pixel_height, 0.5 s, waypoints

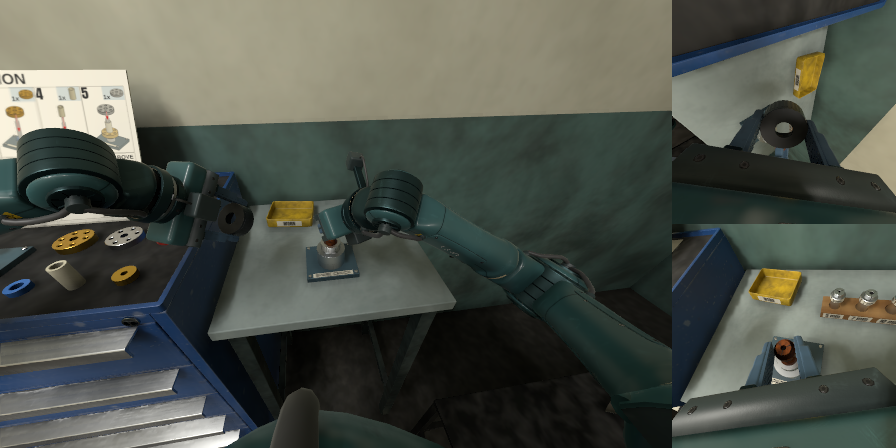R -11 280 373, -39 66 64, 86 1 51, 28. L -184 235 330, 31 71 63, 17 -70 70, 56. Base. Head -7 37. Camera 395, 0 60 80, 100 0 0

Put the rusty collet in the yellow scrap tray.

R313195148500500500473 L233218161500500500490 B500500500
